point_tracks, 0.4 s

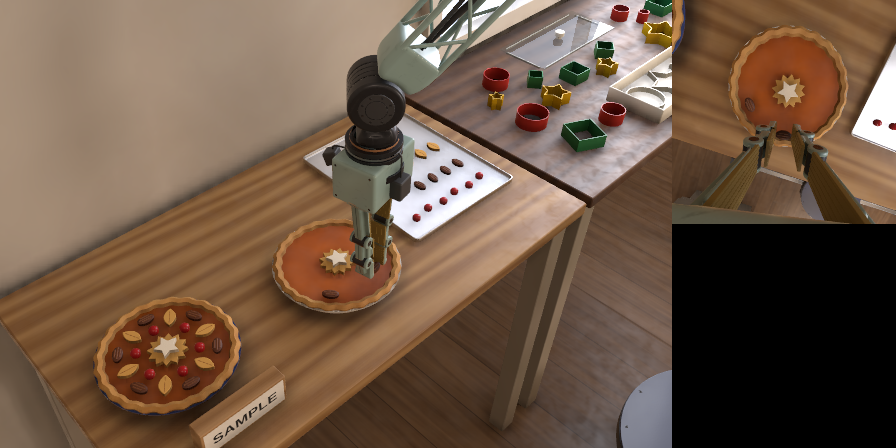R 62 60 1288, 2 73 68, 58 -56 59, 28. Camera 998, -1 -74 -67
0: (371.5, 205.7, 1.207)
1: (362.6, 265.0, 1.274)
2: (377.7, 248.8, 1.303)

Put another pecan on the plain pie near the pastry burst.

0: (371.6, 211.6, 1.209)
1: (361.8, 270.3, 1.276)
2: (377.5, 255.4, 1.304)
